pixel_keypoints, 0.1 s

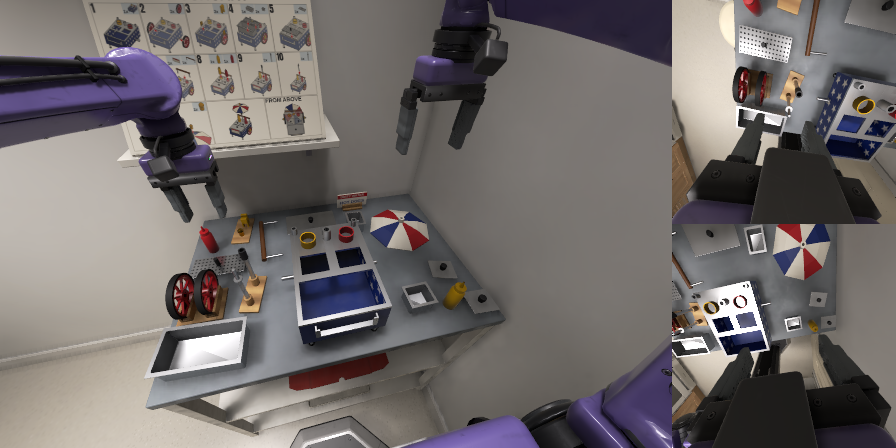R 167 -144 397, 0 73 68, 98 -14 15, 94. L -260 -24 442, 1 76 65, 98 -14 15, 54. Base. Head -12 43. Camera 572, 0 -73 -68

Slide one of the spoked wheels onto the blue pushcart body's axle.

R615253501 L335439587375512556347519565
